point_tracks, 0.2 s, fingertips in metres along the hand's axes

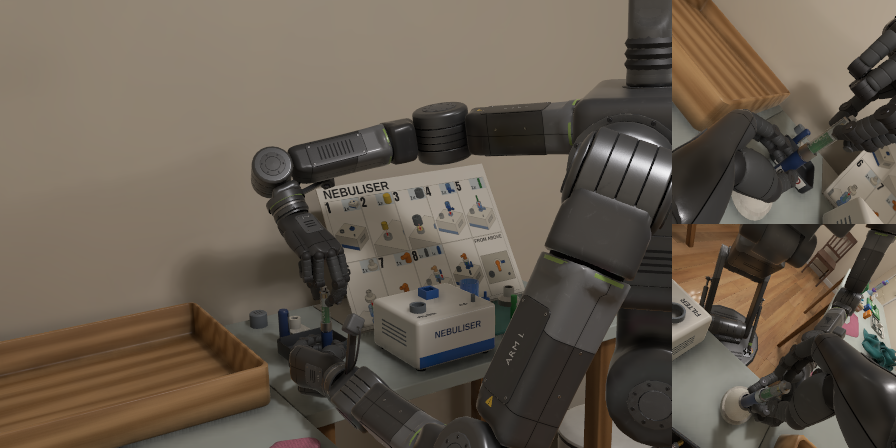R -18 115 1335, 6 97 23, 64 14 -76, 26, tips 15 26 124, 23 68 125, 6 67 125, -10 40 66, -22 39 60. L -17 199 1351, 24 -15 96, 97 1 -24, 13, tips 15 -32 124, 23 -60 126, 6 -60 125, -10 -43 56, -22 -42 51. Base. Camera 600, -5 -97 -25
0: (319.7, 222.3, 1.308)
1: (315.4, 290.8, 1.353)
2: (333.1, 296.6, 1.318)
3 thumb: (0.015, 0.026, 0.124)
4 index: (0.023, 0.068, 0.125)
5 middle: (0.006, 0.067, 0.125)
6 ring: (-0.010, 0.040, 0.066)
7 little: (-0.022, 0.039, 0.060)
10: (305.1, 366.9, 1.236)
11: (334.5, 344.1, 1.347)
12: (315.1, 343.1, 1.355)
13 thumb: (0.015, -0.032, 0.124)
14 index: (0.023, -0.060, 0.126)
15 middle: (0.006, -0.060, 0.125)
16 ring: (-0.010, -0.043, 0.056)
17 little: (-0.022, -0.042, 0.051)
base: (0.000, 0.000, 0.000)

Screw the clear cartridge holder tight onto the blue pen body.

0: (319.4, 222.2, 1.307)
1: (311.3, 292.2, 1.345)
2: (336.7, 294.7, 1.325)
4 index: (0.023, 0.067, 0.125)
5 middle: (0.006, 0.068, 0.125)
7 little: (-0.021, 0.039, 0.060)
10: (305.4, 368.6, 1.235)
11: (331.1, 345.8, 1.348)
12: (319.2, 345.2, 1.353)
13 thumb: (0.016, -0.054, 0.116)
14 index: (0.021, -0.046, 0.121)
15 middle: (0.005, -0.050, 0.121)
16 ring: (-0.011, -0.043, 0.056)
17 little: (-0.021, -0.041, 0.051)
